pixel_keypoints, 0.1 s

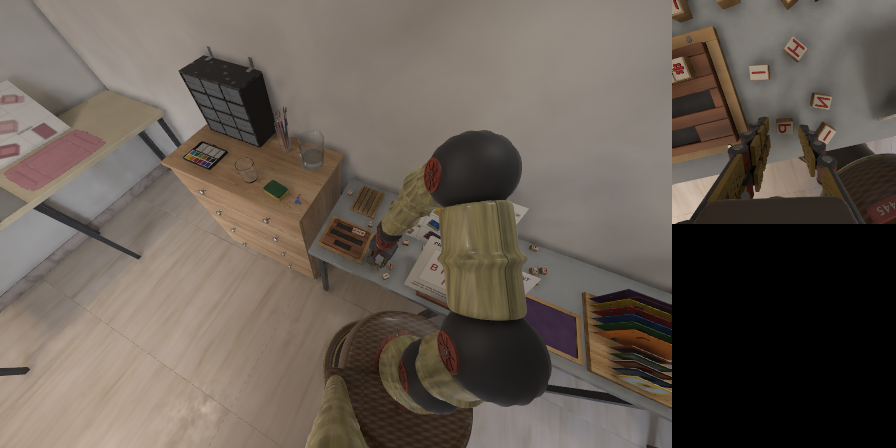R 173 157 949, 0 50 86, 80 52 -30, 38. Base. Camera 957, 0 -50 -86

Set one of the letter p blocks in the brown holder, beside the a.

R544538503534549503545561503 B500500500
